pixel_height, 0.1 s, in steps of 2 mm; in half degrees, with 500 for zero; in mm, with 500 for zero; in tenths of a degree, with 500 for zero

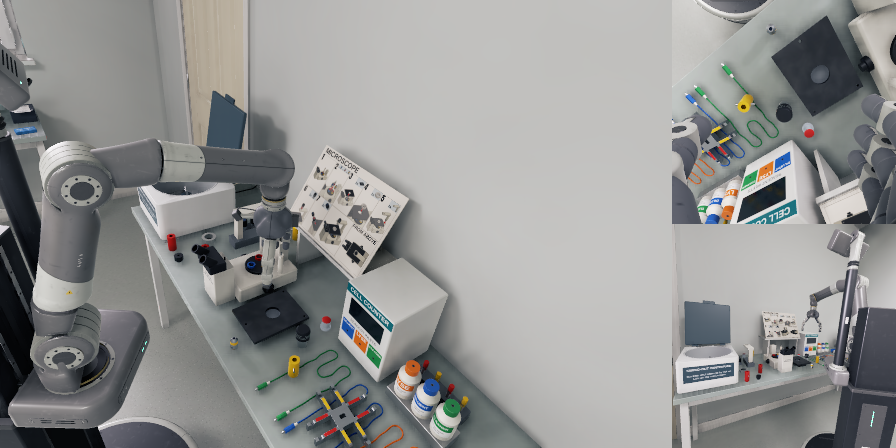R -92 715 856, 0 100 0, 1 0 100, 136, tips 0 -81 177, 30 78 178, 0 78 178, -30 78 178. Base. Camera 1844, 7 56 83, 99 -12 0

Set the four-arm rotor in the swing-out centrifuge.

R284269564500504500492t500508502i500497501m500497501r500497501
